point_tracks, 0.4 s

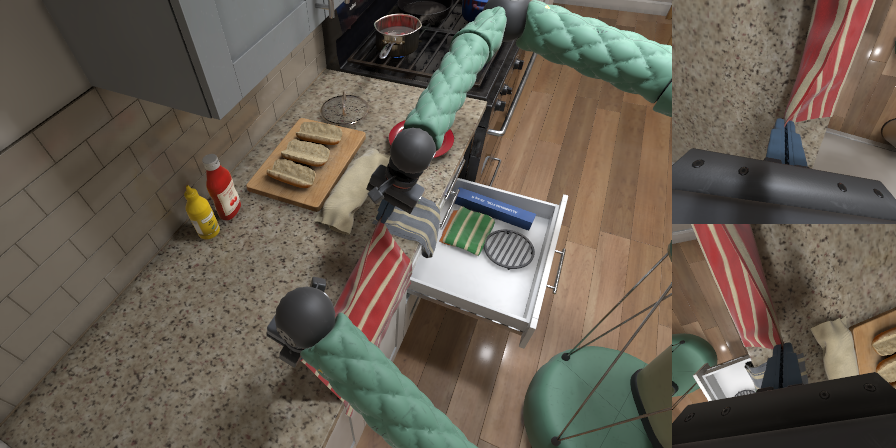R 109 -18 1010, -20 60 78, -85 -50 17, 2. L -70 240 816, -12 50 86, 86 48 -15, 2. Base. Camera 1366, -8 -64 -76
0: (397.8, 180.3, 0.917)
1: (385.9, 217.6, 1.008)
2: (377.7, 212.9, 1.012)
10: (301.1, 332.7, 0.713)
11: (302.7, 353.6, 0.814)
12: (292.8, 347.5, 0.818)
base: (0.000, 0.000, 0.000)

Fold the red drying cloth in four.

0: (376.4, 181.6, 0.954)
1: (368.2, 217.9, 1.044)
2: (361.0, 214.0, 1.048)
10: (278.2, 326.5, 0.750)
11: (284.3, 348.5, 0.850)
12: (275.6, 343.2, 0.854)
